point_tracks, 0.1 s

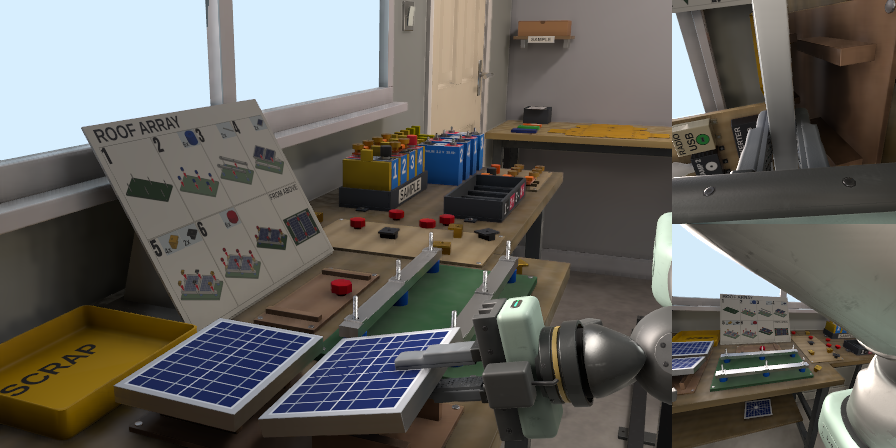R 72 136 657, -88 16 45, 25 96 14, 18. Base. Camera 1197, -1 -97 -26
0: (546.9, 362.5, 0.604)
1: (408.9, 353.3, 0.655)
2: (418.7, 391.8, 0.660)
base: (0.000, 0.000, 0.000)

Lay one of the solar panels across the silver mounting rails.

0: (547.5, 359.2, 0.603)
1: (411.4, 358.7, 0.655)
2: (416.5, 379.1, 0.658)
